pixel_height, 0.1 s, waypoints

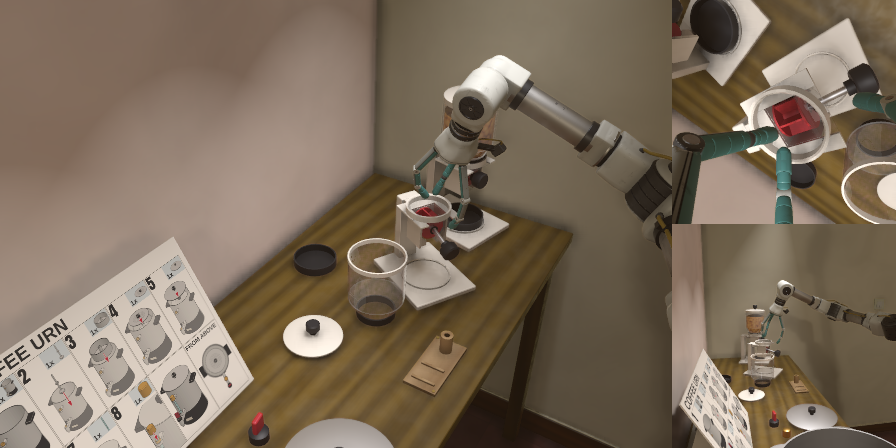R 197 757 1228, -18 92 36, -56 21 -80, 58, tips 0 -13 200, 70 40 198, -11 6 200. Base. Camera 986, -1 56 83, 100 1 0

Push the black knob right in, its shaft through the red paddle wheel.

R432191235500500500501t500500500i503502501m500500500 B500500500
